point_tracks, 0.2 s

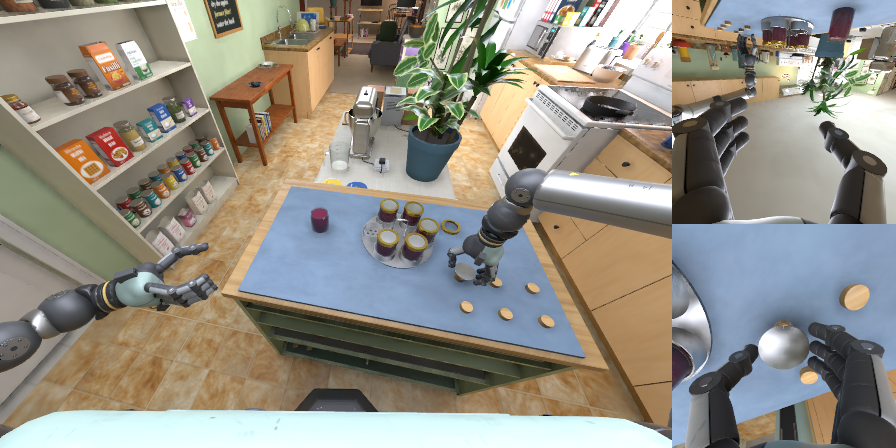R 393 138 676, 3 68 73, 83 40 -40, 59, tips 0 -39 145, 23 36 146, 0 37 147, -23 36 147. L -294 91 494, 90 -31 31, -43 -68 60, 84, tips 0 51 145, 23 -49 146, 0 -50 146, -23 -50 146. Base. Camera 1543, 0 -67 -74
0: (483.5, 244.5, 0.588)
1: (451.7, 262.6, 0.691)
2: (479.4, 275.1, 0.660)
3: (0.000, -0.039, 0.145)
4: (0.023, 0.036, 0.146)
5: (0.000, 0.037, 0.147)
6: (-0.023, 0.036, 0.147)
10: (137.9, 285.8, 0.457)
11: (199.9, 247.0, 0.525)
12: (203.6, 284.1, 0.463)
13: (0.000, 0.051, 0.145)
14: (0.023, -0.049, 0.146)
15: (0.000, -0.050, 0.146)
16: (-0.023, -0.050, 0.146)
base: (0.000, 0.000, 0.000)

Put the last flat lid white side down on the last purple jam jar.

0: (493.5, 232.2, 0.550)
1: (458.9, 253.8, 0.653)
2: (487.3, 265.6, 0.624)
3: (0.000, -0.037, 0.145)
4: (0.023, 0.035, 0.146)
5: (0.000, 0.036, 0.147)
10: (137.6, 286.1, 0.457)
11: (199.6, 247.1, 0.524)
12: (203.3, 284.5, 0.462)
13: (0.000, 0.052, 0.145)
14: (0.023, -0.050, 0.146)
